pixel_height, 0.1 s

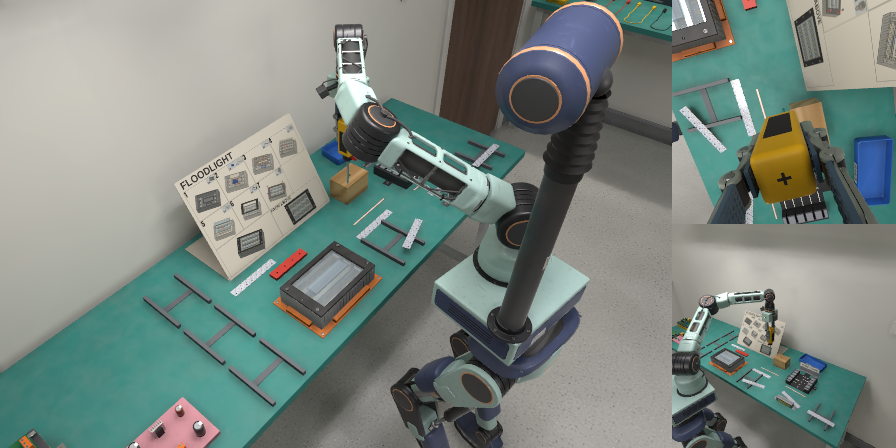R 22 848 1236, 0 100 -1, -78 1 63, 41. Base. Camera 1112, -1 69 72, 100 1 0

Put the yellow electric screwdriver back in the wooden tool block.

R349128259501501500490 B500500500
